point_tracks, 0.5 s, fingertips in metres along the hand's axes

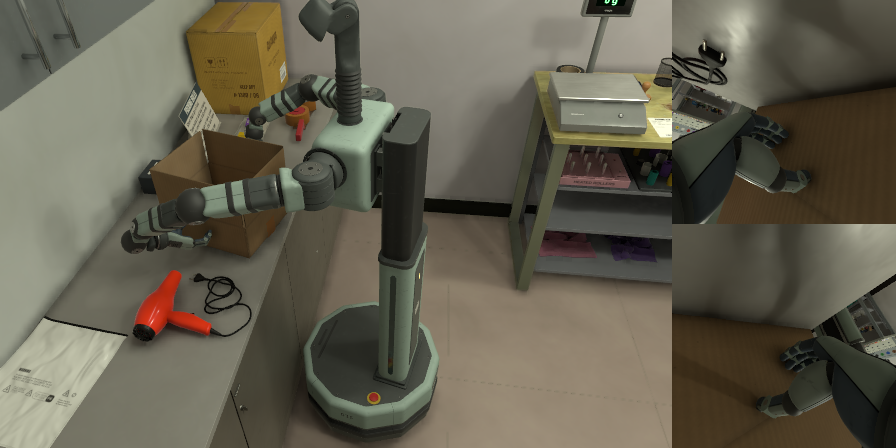R -307 -161 1775, -42 61 -68, 76 64 10, 54, tips 12 7 105, 18 75 106, 3 71 104, -10 78 102. L -426 12 1574, 42 -60 68, -76 -64 -10, 53, tips 13 -9 104, 17 -74 105, 3 -76 105, -10 -76 102. Base. Camera 1895, -4 -76 -64
0: (264.2, 158.6, 1.856)
1: (238.3, 169.7, 1.771)
2: (254.9, 183.5, 1.779)
3 thumb: (0.012, 0.007, 0.105)
4 index: (0.018, 0.075, 0.106)
5 middle: (0.003, 0.071, 0.104)
6 ring: (-0.010, 0.078, 0.102)
10: (172.0, 251.6, 1.492)
11: (187.4, 219.2, 1.570)
12: (206.0, 234.3, 1.577)
13 thumb: (0.013, -0.009, 0.104)
14 index: (0.017, -0.074, 0.105)
15 middle: (0.003, -0.076, 0.105)
16 ring: (-0.010, -0.076, 0.102)
base: (0.000, 0.000, 0.000)

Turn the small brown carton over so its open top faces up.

0: (262.9, 162.7, 1.857)
1: (236.7, 173.8, 1.771)
2: (254.8, 188.2, 1.779)
3 thumb: (0.012, 0.004, 0.105)
4 index: (0.018, 0.076, 0.106)
5 middle: (0.003, 0.076, 0.106)
6 ring: (-0.010, 0.077, 0.102)
10: (174.7, 252.7, 1.505)
11: (189.5, 219.9, 1.583)
12: (209.6, 236.1, 1.589)
13 thumb: (0.013, -0.004, 0.104)
14 index: (0.017, -0.076, 0.105)
16 ring: (-0.010, -0.077, 0.102)
